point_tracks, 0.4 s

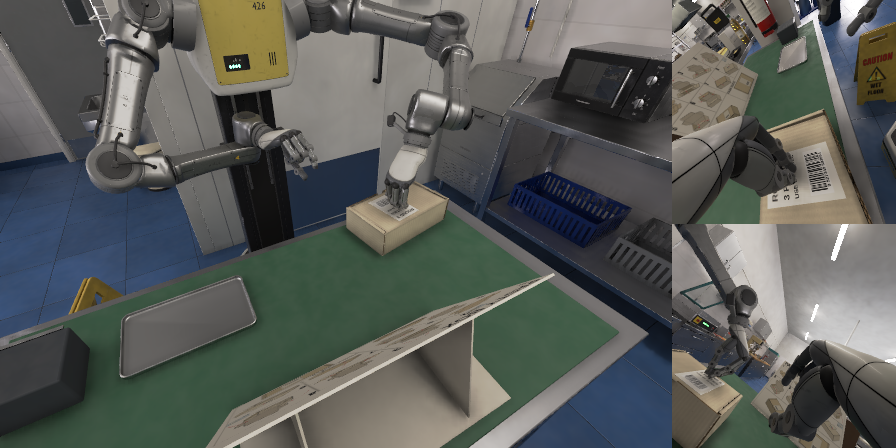R -69 -139 777, 56 83 1, 48 -31 -82, 26, tips 14 22 134, 16 80 135, 7 47 80, -11 43 71. L 161 -62 809, 11 68 73, 53 -66 54, 0, tips 17 -44 135, 25 -55 135, 6 -54 135, -11 -55 132. Base. Camera 1420, -2 -78 -62
0: (281.2, 128.8, 0.776)
1: (304.1, 172.3, 0.796)
2: (311.5, 164.1, 0.758)
3: (0.014, 0.022, 0.134)
4: (0.016, 0.080, 0.135)
5: (0.007, 0.047, 0.080)
6: (-0.011, 0.043, 0.071)
10: (397.6, 161.9, 0.722)
11: (397.5, 197.1, 0.814)
12: (394.3, 201.7, 0.804)
13: (0.017, -0.044, 0.135)
14: (0.025, -0.055, 0.135)
15: (0.006, -0.054, 0.135)
16: (-0.011, -0.055, 0.132)
base: (0.000, 0.000, 0.000)

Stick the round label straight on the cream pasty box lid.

0: (281.2, 128.9, 0.776)
1: (304.2, 172.5, 0.796)
2: (311.5, 164.2, 0.759)
3: (0.013, 0.021, 0.134)
10: (406.0, 170.4, 0.711)
11: (405.0, 205.0, 0.804)
12: (401.9, 209.9, 0.793)
13: (0.018, -0.048, 0.133)
14: (0.025, -0.053, 0.134)
15: (0.006, -0.053, 0.135)
16: (-0.011, -0.056, 0.132)
